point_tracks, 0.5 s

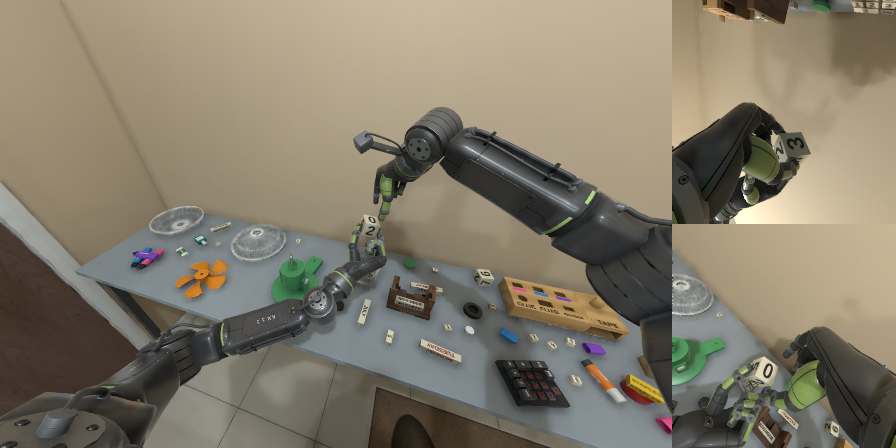R 103 -41 539, -13 80 59, -3 -60 80, 36, tips 15 12 124, 15 82 125, 7 43 74, -10 41 66, -22 39 60. L 86 18 578, 12 -92 36, -96 -20 -19, 22, tips 15 -21 124, 15 -71 126, 6 -45 63, -10 -42 56, -22 -42 51. Base. Head 17 36. Camera 601, 1 -80 -59
0: (392.1, 157.4, 0.468)
1: (380.3, 212.3, 0.516)
2: (375.9, 199.9, 0.561)
3: (0.015, 0.012, 0.124)
4: (0.015, 0.082, 0.125)
5: (0.007, 0.043, 0.074)
6: (-0.010, 0.041, 0.066)
7: (-0.022, 0.039, 0.060)
10: (365.2, 277.0, 0.535)
11: (360.7, 228.4, 0.574)
12: (375.9, 231.5, 0.582)
13: (0.015, -0.021, 0.124)
14: (0.015, -0.071, 0.126)
15: (0.006, -0.045, 0.063)
16: (-0.010, -0.042, 0.056)
17: (-0.022, -0.042, 0.051)
base: (0.000, 0.000, 0.000)
head: (0.305, 0.630)

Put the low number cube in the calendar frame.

0: (383.3, 173.0, 0.500)
1: (373.3, 223.3, 0.547)
2: (369.4, 211.6, 0.590)
3: (0.015, 0.016, 0.124)
4: (0.015, 0.077, 0.125)
5: (0.006, 0.043, 0.074)
6: (-0.010, 0.040, 0.066)
7: (-0.021, 0.039, 0.059)
10: (365.2, 277.0, 0.535)
11: (363.5, 228.9, 0.576)
12: (373.3, 230.9, 0.581)
13: (0.016, -0.033, 0.122)
14: (0.016, -0.059, 0.122)
15: (0.006, -0.044, 0.064)
16: (-0.011, -0.042, 0.056)
17: (-0.021, -0.041, 0.052)
head: (0.305, 0.628)
